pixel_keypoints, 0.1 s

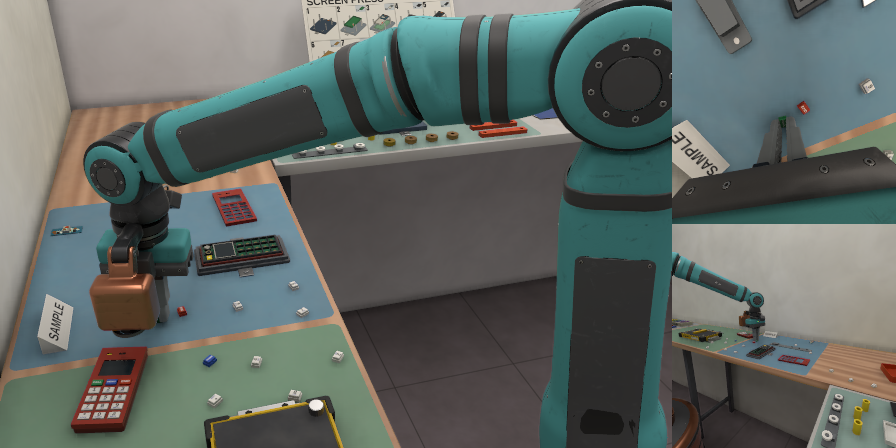R -249 121 870, 0 87 49, 100 -1 2, 8. Camera 1372, 0 -87 -49

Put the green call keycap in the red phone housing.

R307509494312621495329620495
